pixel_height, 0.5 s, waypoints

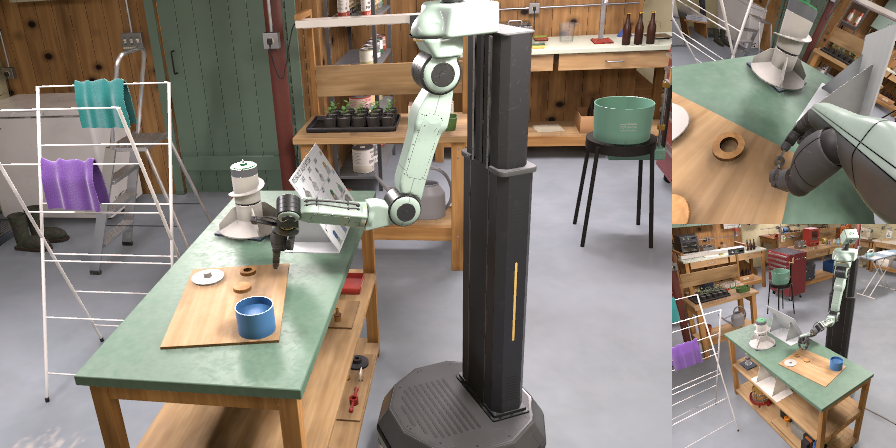R -255 934 1939, -22 98 -1, 1 1 100, 20, tips 19 29 149, 20 84 150, 8 52 78, -13 50 70. Base. Camera 982, -3 39 92, 100 7 0

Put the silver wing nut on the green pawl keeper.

R257231130486470483486t500513497i501487497m500501498r499503497 B500500500
